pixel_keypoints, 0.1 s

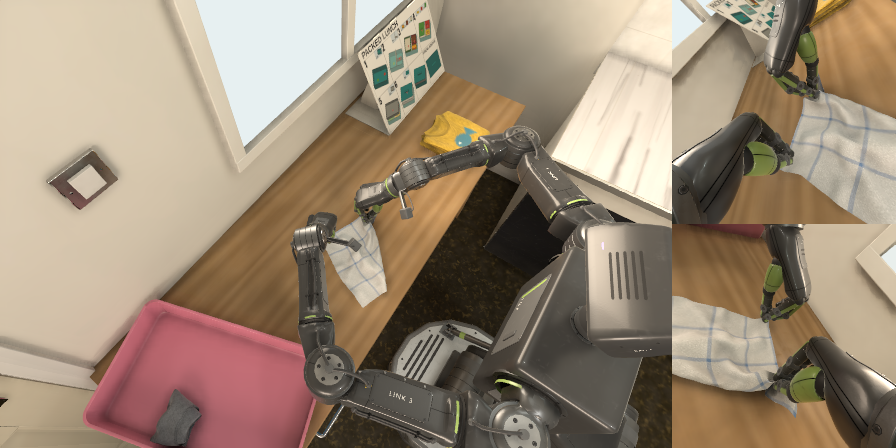R 90 -22 1088, -1 49 87, -100 -6 2, 0, tips 14 40 125, 22 49 125, 6 49 126, -13 47 122, -28 49 109. L -19 42 1054, 3 48 88, -19 87 -46, 0, tips 14 -44 125, 21 -50 125, 5 -47 126, -13 -47 122, -27 -49 109. Base. Camera 980, -1 -49 -87

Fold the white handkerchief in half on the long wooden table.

R533449487535484488525483488t505538480i496479490m499487493l500500500 L490484481492520483493511483t503482490i499510495m500503496r500498500l500498500 B500500500
